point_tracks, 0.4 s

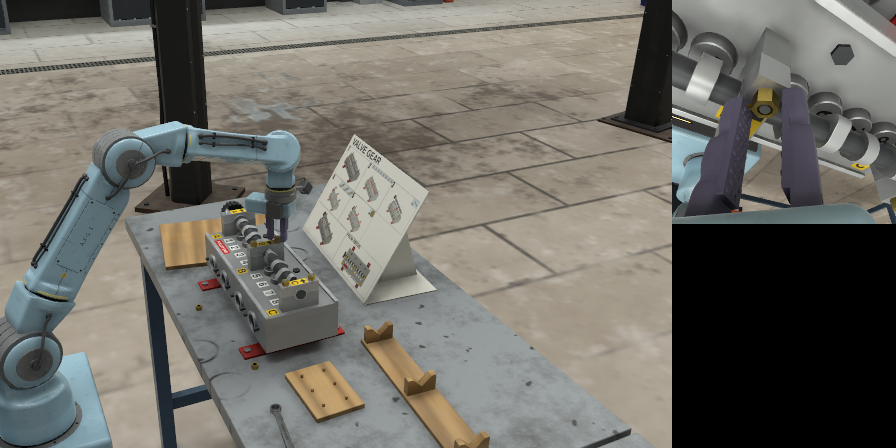R -120 25 1644, -2 90 43, 94 16 -31, 20. Base. Camera 922, 1 -90 -43
0: (279.6, 184.1, 1.593)
1: (272.0, 232.9, 1.650)
2: (288.7, 236.0, 1.638)
base: (0.000, 0.000, 0.000)

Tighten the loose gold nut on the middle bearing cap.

0: (279.6, 182.5, 1.601)
1: (272.2, 234.7, 1.643)
2: (288.4, 230.9, 1.662)
